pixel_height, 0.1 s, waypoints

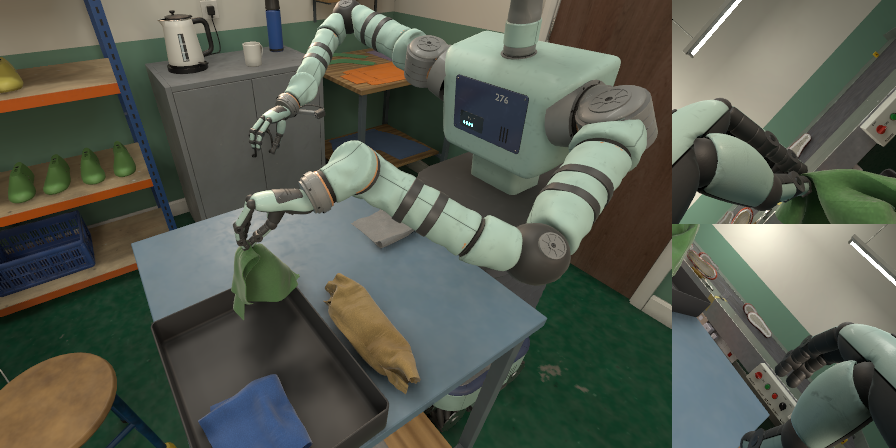R -180 414 867, -30 85 -44, -48 -53 -70, 50, tips 13 8 105, 18 70 105, 4 71 105. L -140 366 441, -53 81 -24, 74 58 34, 0, tips 14 -32 105, 18 -43 106, 5 -41 104. Base. Camera 576, -1 60 80, 100 1 0

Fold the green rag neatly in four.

R265146163500499500499t500501500i500499500m500499500 L217273180499498502500t502472486i498520490m499506497 B500500500
